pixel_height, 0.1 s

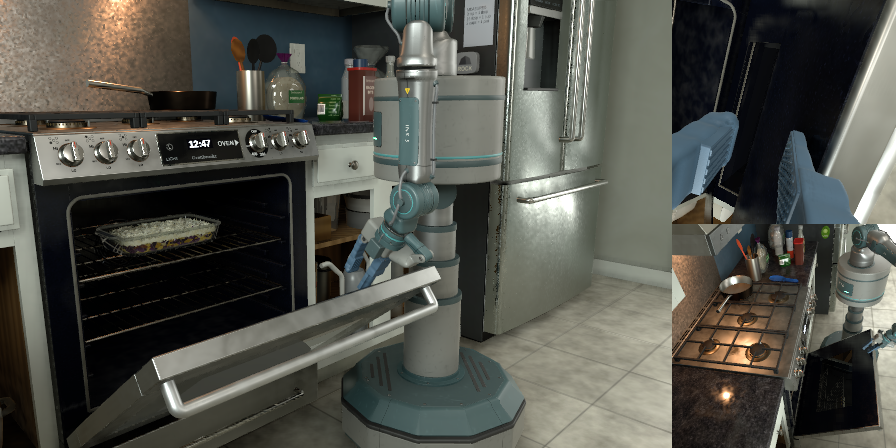R 59 395 1236, -39 83 41, 58 56 -59, 34. Camera 704, 0 21 98, 100 1 0

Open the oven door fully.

R373303265495500496500
